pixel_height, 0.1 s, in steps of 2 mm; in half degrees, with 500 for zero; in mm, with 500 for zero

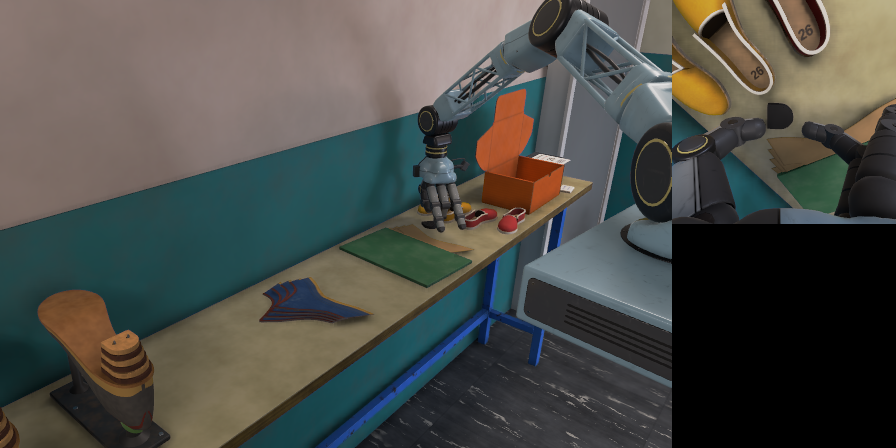R 290 629 1557, 3 100 -1, 24 -2 -97, 45, tips 0 -35 158, 30 125 157, 0 33 160, -30 123 158. Camera 1468, 1 39 92, 100 -1 0

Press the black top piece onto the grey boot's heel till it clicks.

R431217413502492491501t500500500i500499501m500500500r500502498
